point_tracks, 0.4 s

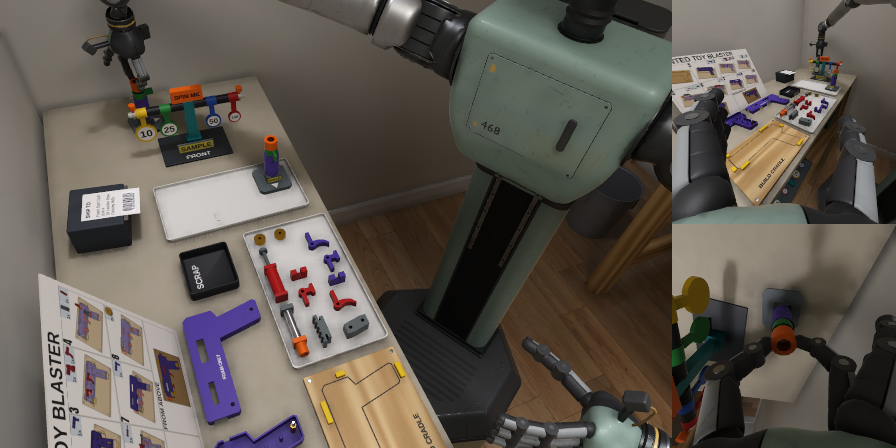R -491 -352 1261, -9 63 77, -68 -61 41, 22, tips 0 -21 143, 23 98 133, 0 19 145, -23 99 132. L 249 221 695, -86 -38 34, 50 -55 66, 126, tips 0 76 145, 23 -74 147, 0 -74 147, -23 -74 147. Base. Camera 893, 7 -65 -75
0: (124.0, 35.5, 1.168)
1: (139.5, 84.2, 1.252)
2: (130.7, 75.8, 1.269)
3: (0.000, -0.021, 0.143)
4: (0.023, 0.098, 0.133)
5: (0.000, 0.019, 0.145)
6: (-0.023, 0.099, 0.132)
10: (610.9, 431.2, 0.655)
11: (531.7, 347.2, 0.744)
12: (503.2, 430.1, 0.647)
13: (0.000, 0.076, 0.145)
14: (0.023, -0.074, 0.147)
15: (0.000, -0.074, 0.147)
16: (-0.023, -0.074, 0.147)
base: (0.000, 0.000, 0.000)

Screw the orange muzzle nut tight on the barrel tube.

0: (124.7, 37.3, 1.171)
1: (134.6, 84.8, 1.256)
2: (135.8, 78.2, 1.272)
3: (0.000, 0.012, 0.124)
4: (0.023, 0.088, 0.139)
5: (0.000, -0.030, 0.110)
6: (-0.023, 0.089, 0.140)
10: (610.6, 431.4, 0.655)
11: (531.4, 347.4, 0.744)
12: (502.9, 430.4, 0.647)
